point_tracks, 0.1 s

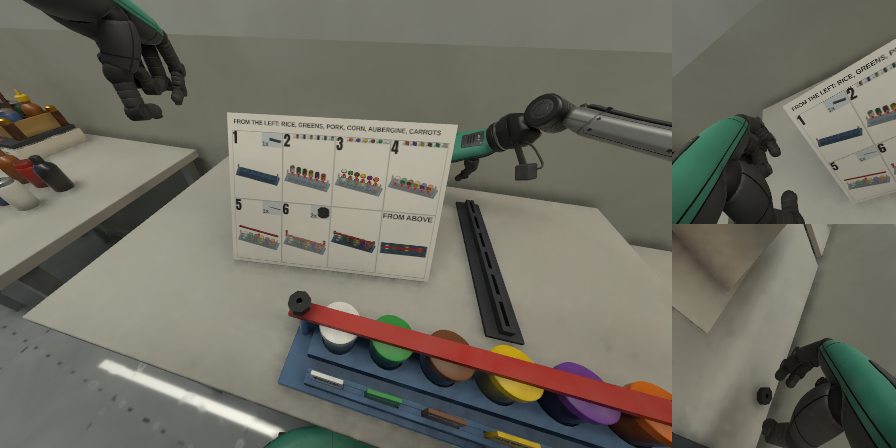R 283 -126 575, 14 34 93, -95 -21 22, 44, tips 15 17 124, 24 76 126, 6 76 126, -10 40 66, -21 39 60. L -217 -144 293, -1 72 69, 4 69 -72, 25, tips 16 -19 106, 16 -74 107, 6 -43 74, -10 -41 66, -22 -39 59. Base. Head -2 34. Camera 410, 1 -72 -70
0: (463.7, 142.6, 0.463)
1: (458.6, 176.0, 0.568)
2: (432.3, 172.0, 0.582)
3: (0.015, 0.017, 0.124)
4: (0.024, 0.076, 0.126)
5: (0.006, 0.076, 0.126)
6: (-0.010, 0.040, 0.066)
7: (-0.021, 0.039, 0.060)
10: (105.3, -22.8, 0.210)
11: (160.4, 119.2, 0.277)
12: (177.4, 107.5, 0.309)
13: (0.016, -0.019, 0.106)
14: (0.016, -0.074, 0.107)
15: (0.006, -0.043, 0.074)
16: (-0.010, -0.041, 0.066)
17: (-0.022, -0.039, 0.059)
base: (0.000, 0.000, 0.000)
head: (-0.040, 0.602)

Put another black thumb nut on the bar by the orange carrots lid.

0: (464.0, 142.4, 0.462)
1: (458.8, 176.0, 0.566)
2: (432.5, 171.9, 0.580)
6: (-0.010, 0.041, 0.066)
7: (-0.021, 0.039, 0.059)
10: (103.4, -23.7, 0.209)
11: (159.2, 119.3, 0.275)
12: (176.6, 107.4, 0.308)
14: (0.016, -0.075, 0.108)
16: (-0.010, -0.041, 0.065)
17: (-0.021, -0.039, 0.060)
base: (0.017, -0.011, 0.028)
head: (-0.038, 0.600)
